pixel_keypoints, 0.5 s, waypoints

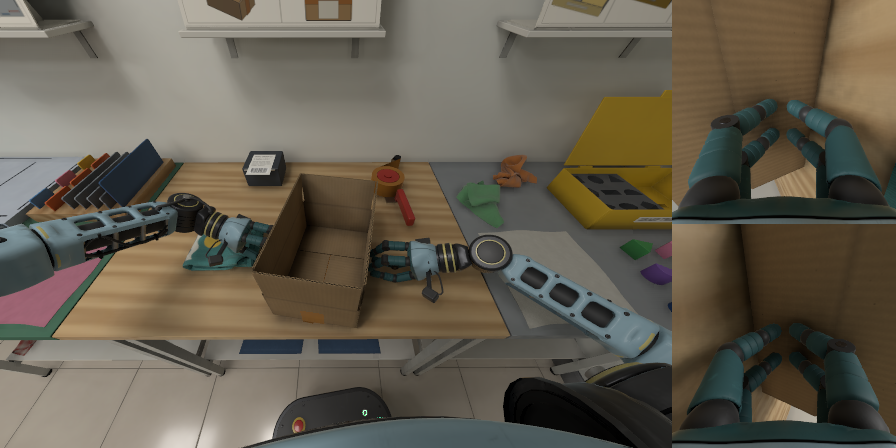R 91 92 521, -89 15 42, -42 -65 -64, 7, tips 19 -10 131, 19 13 133, -19 14 133, -19 -10 131. L -137 63 544, 89 40 21, -41 54 73, 9, tips 19 11 131, 19 -15 133, -19 -13 132, -19 11 131. Base. Head -9 49. Camera 513, 0 -66 -75

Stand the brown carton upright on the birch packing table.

R606545463550558468547552476i500498499m500499499r500500500 L369482426420522456424514457t500500500i500502499m500502499r500500500 B500500500
